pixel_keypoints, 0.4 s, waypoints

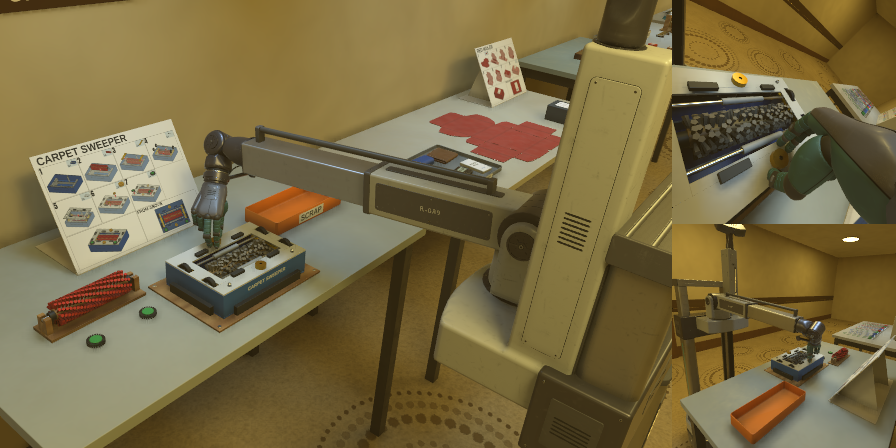R -299 35 1631, -7 88 47, -11 47 -88, 34, tips 16 23 122, 23 72 123, 6 72 123, -8 28 68, -18 31 60. Base. Camera 912, 8 -88 -48

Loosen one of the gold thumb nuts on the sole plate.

R379454500385511501375527498t499497500i500500499m500500500r499502508l500501510 B500500500
